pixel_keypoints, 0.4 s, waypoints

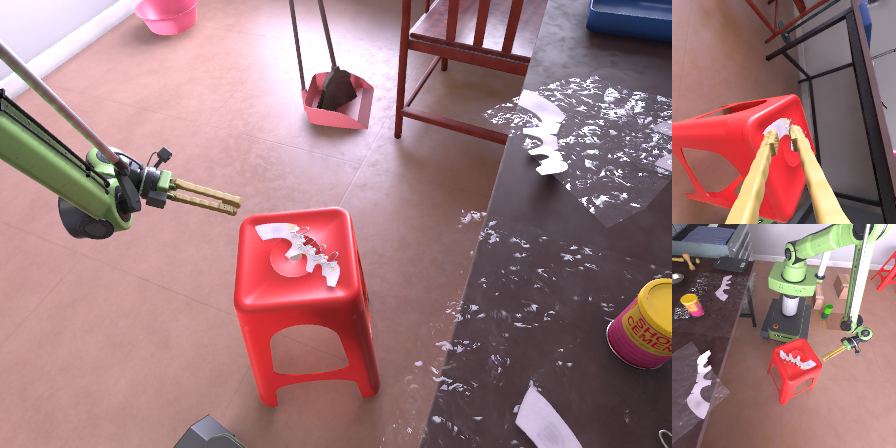R -232 -41 956, 89 25 38, 45 -49 -74, 16. Camera 1277, -7 -62 -79

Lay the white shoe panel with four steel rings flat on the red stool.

R327421454381460476391428436
